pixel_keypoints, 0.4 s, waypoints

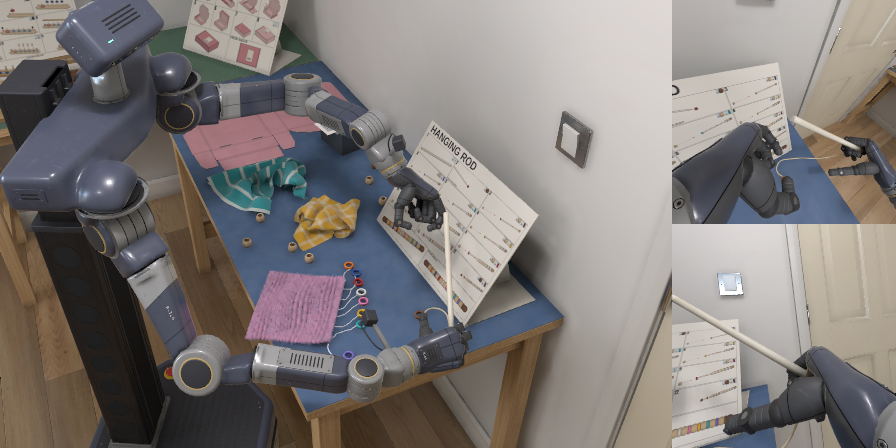R 243 212 1417, 50 -11 86, 81 -30 -51, 36, tips 60 -13 115, 21 42 63, 5 33 87, -11 37 59, -15 24 69. L 172 17 1480, -6 100 -3, -96 -6 -27, 20, tips 17 -22 107, 17 -71 108, 6 -44 74, -10 -40 66, -21 -39 59. Base. Camera 1953, -2 -78 -63

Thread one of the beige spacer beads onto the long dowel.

R572705486580695488603687495t500500501i498500502m500500501r501503499l503500499 L555465499543548523559549518t501500500i500500500m500500500r500500499l499500499 B500500500
